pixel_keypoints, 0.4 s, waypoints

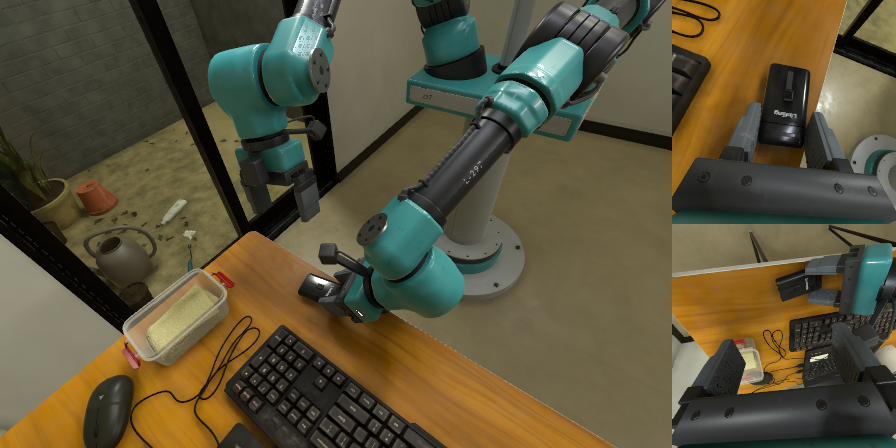R -84 -29 536, 18 86 48, 83 14 -54, 94. L 3 122 589, -62 25 74, 44 -67 59, 48. Camera 526, -10 -69 -71

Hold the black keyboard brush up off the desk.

R427367503 L550586487508578485493617495
